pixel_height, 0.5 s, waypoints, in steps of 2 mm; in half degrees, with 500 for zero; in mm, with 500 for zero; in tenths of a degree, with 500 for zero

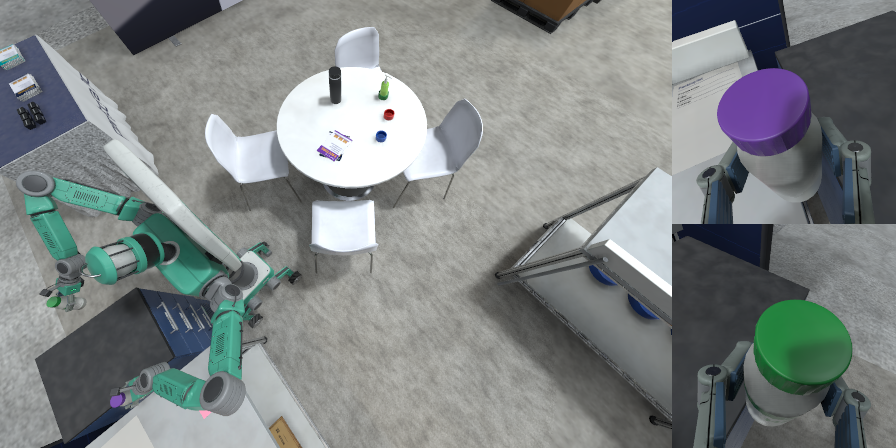R -1231 1142 63, -45 54 -71, -84 1 54, 53. L -842 1139 -280, -75 50 -42, -49 0 87, 54. Base. Camera 2160, -3 94 35, 100 3 0

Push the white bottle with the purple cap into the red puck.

R064304509500500500491 L127396511500500500490 B496496469
